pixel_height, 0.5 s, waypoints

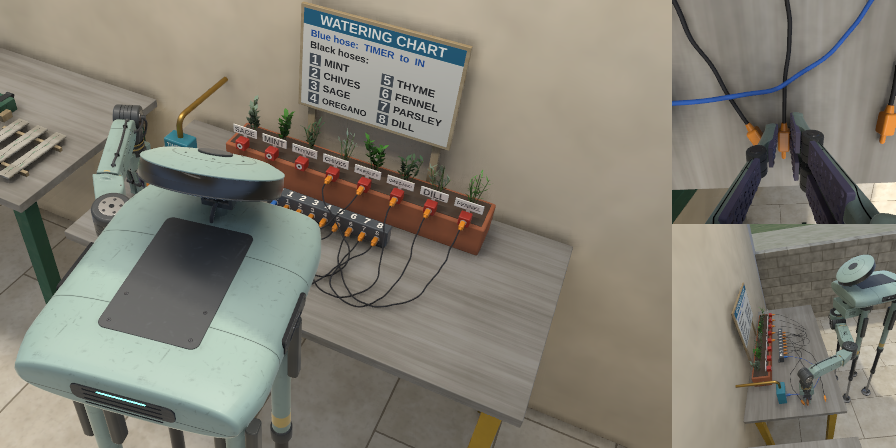R -495 1293 1530, 0 100 -1, -46 -1 -89, 13. Base. Camera 1320, 4 67 74, 100 -6 0

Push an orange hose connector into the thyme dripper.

R137160128500529500487
